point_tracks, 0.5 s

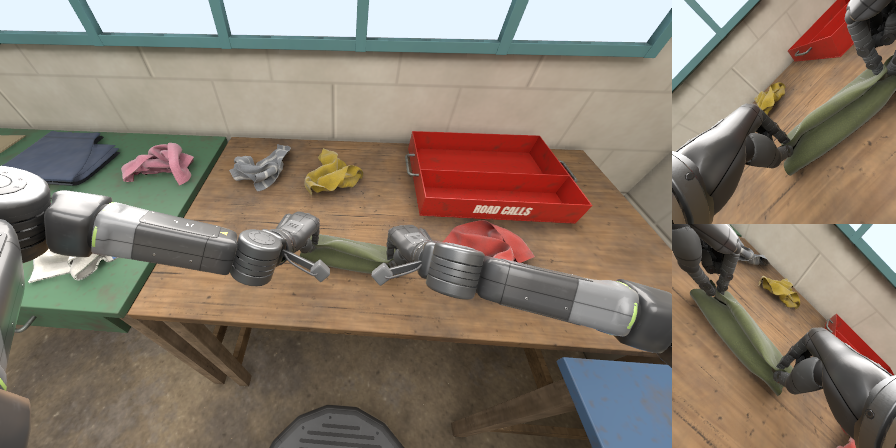R 127 79 625, -7 51 86, -19 -85 49, 0, tips 16 37 125, 17 51 125, 6 44 67, -10 42 59, -22 41 53. L -55 48 653, 11 41 90, -36 86 -35, 0, tips 15 -40 124, 17 -54 126, 6 -43 67, -10 -42 59, -21 -40 54. Base. Head 4 46. Camera 1373, 0 -66 -75
0: (406.7, 232.5, 0.522)
1: (392.6, 262.1, 0.620)
2: (390.0, 254.0, 0.630)
3: (0.016, 0.037, 0.125)
4: (0.017, 0.051, 0.125)
5: (0.006, 0.044, 0.067)
6: (-0.010, 0.042, 0.059)
7: (-0.022, 0.041, 0.053)
10: (300.3, 222.0, 0.545)
11: (310.0, 247.1, 0.650)
12: (313.3, 239.6, 0.657)
13: (0.015, -0.040, 0.124)
14: (0.017, -0.054, 0.126)
15: (0.006, -0.043, 0.067)
16: (-0.010, -0.042, 0.059)
17: (-0.021, -0.040, 0.054)
base: (0.000, 0.000, 0.000)
head: (0.070, 0.804)

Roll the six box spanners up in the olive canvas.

0: (406.4, 231.2, 0.520)
1: (393.0, 265.1, 0.613)
2: (389.2, 253.6, 0.628)
3: (0.015, 0.030, 0.124)
4: (0.015, 0.063, 0.125)
5: (0.006, 0.044, 0.074)
6: (-0.010, 0.040, 0.066)
7: (-0.021, 0.040, 0.059)
10: (300.2, 220.2, 0.543)
11: (308.7, 249.7, 0.643)
12: (313.4, 239.4, 0.654)
13: (0.015, -0.031, 0.124)
14: (0.015, -0.062, 0.125)
15: (0.006, -0.043, 0.075)
16: (-0.010, -0.040, 0.065)
17: (-0.021, -0.039, 0.059)
head: (0.072, 0.804)
